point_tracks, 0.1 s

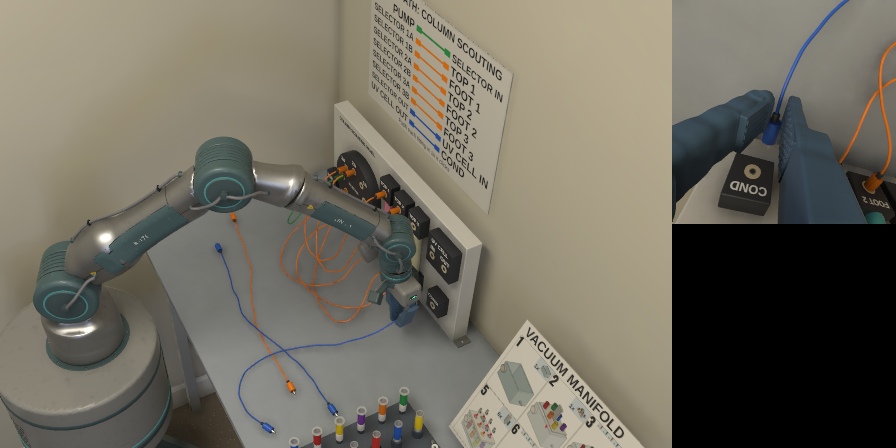R 138 203 1772, 8 69 72, -51 -59 63, 11. Base. Camera 1451, 0 -73 -69
0: (396.1, 279.5, 1.687)
1: (401.2, 319.0, 1.763)
2: (393.4, 309.8, 1.782)
base: (0.000, 0.000, 0.000)

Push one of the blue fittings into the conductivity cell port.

0: (406.3, 278.4, 1.697)
1: (410.5, 316.2, 1.776)
2: (405.2, 309.9, 1.790)
